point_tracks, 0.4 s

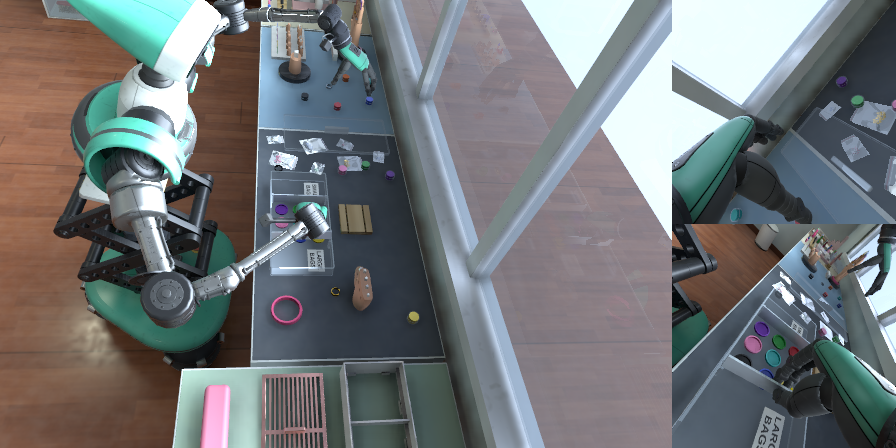R -85 23 1251, -8 59 81, -2 -81 59, 0, tips 15 40 124, 24 53 125, 6 54 125, -10 43 56, -22 42 51. L 50 -434 1506, -14 61 78, -96 -28 4, 96, tips 15 12 123, 21 -106 124, 4 -106 125, -13 -107 122, -28 -104 102. Base. Camera 1827, 14 -61 -78
0: (303.6, 203.6, 1.154)
1: (302.4, 235.0, 1.245)
2: (302.6, 228.8, 1.257)
3: (0.015, 0.040, 0.124)
4: (0.024, 0.053, 0.125)
5: (0.006, 0.054, 0.125)
6: (-0.010, 0.043, 0.056)
7: (-0.022, 0.042, 0.051)
10: (357.7, 52.0, 1.412)
11: (333.3, 80.8, 1.509)
12: (368.5, 90.7, 1.504)
13: (0.015, 0.012, 0.123)
14: (0.021, -0.106, 0.124)
15: (0.004, -0.106, 0.125)
16: (-0.013, -0.107, 0.122)
17: (-0.028, -0.104, 0.102)
base: (0.000, 0.000, 0.000)

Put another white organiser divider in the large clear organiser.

0: (306.3, 205.0, 1.158)
1: (302.4, 235.9, 1.248)
2: (302.5, 229.7, 1.260)
3: (0.017, 0.050, 0.121)
4: (0.022, 0.048, 0.124)
5: (0.006, 0.048, 0.122)
6: (-0.011, 0.042, 0.056)
7: (-0.021, 0.041, 0.051)
10: (357.7, 52.1, 1.412)
11: (333.3, 80.8, 1.509)
12: (368.5, 90.7, 1.504)
